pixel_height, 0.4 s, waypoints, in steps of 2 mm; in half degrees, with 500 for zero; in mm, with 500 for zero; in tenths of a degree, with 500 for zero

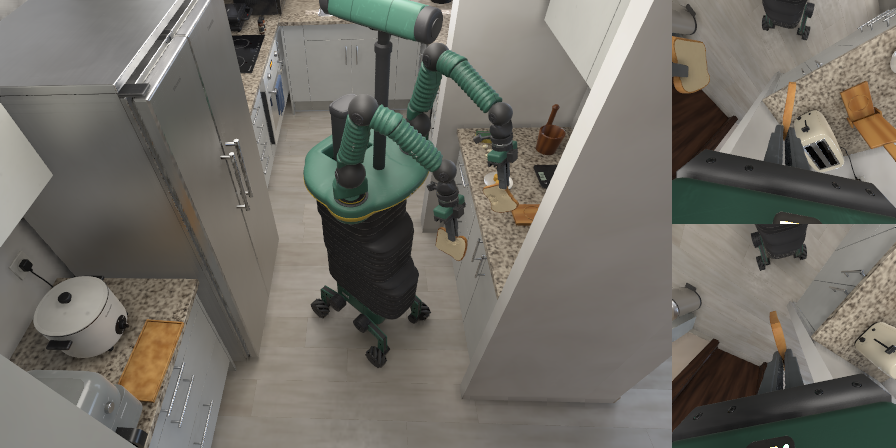R 348 1125 936, 21 96 -21, 71 0 71, 6. L 536 1029 1084, 22 95 -22, 71 0 70, 7. Base. Camera 2352, -4 74 67, 100 5 0

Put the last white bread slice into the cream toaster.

R452235614500500500502 L503183662500500500502 B508499517
